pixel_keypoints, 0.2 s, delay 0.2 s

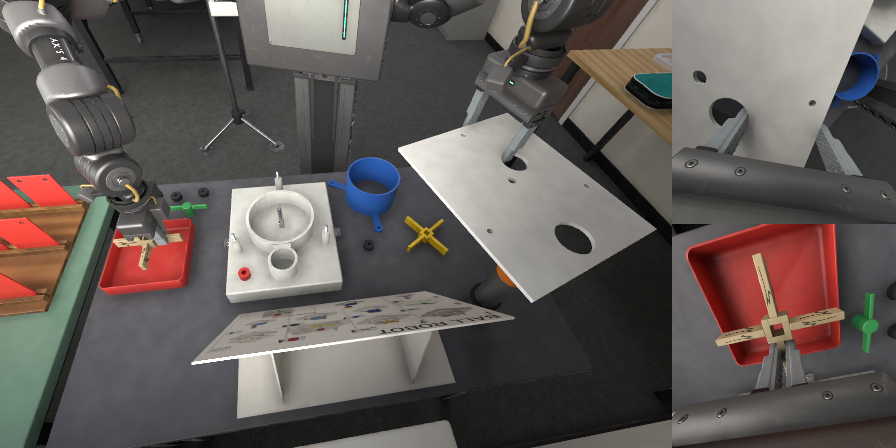R -381 29 674, -5 58 81, -15 -81 57, 7. L 262 -149 529, -5 58 82, -45 -74 50, 82. Base. Camera 667, 5 -58 -81

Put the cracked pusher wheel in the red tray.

R291471504319528506320517500 L689265500632347495670394502 B500500500
